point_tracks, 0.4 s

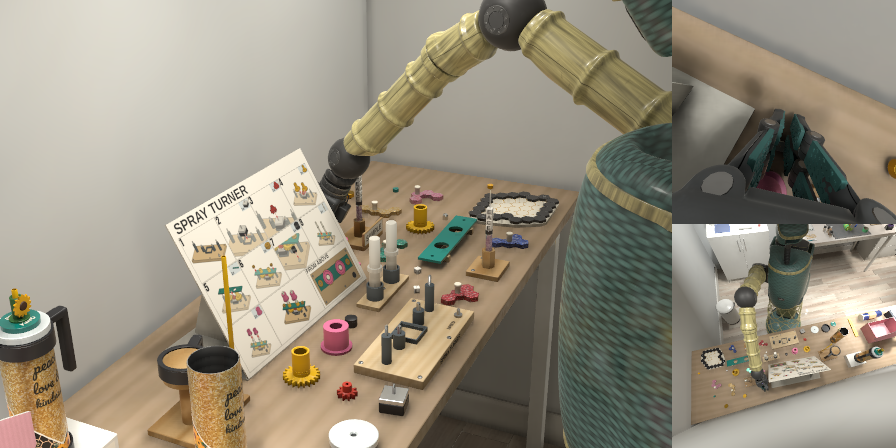R -65 41 2085, -40 76 51, 33 -40 86, 11. Base. Camera 926, -3 -91 -41
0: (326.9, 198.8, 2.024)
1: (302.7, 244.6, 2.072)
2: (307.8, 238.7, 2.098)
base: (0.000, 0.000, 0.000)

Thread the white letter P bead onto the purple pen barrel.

0: (328.8, 169.0, 2.008)
1: (305.3, 214.8, 2.061)
2: (308.6, 211.2, 2.078)
